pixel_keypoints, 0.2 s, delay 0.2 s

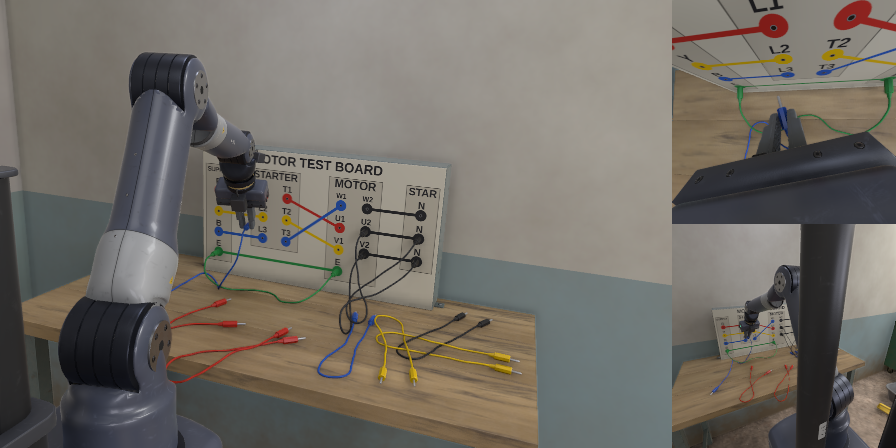R -211 -3 1284, 0 71 70, 99 7 -7, 12. Base. Camera 503, 5 -97 -25

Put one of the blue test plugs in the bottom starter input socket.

R409437510416494508424495506
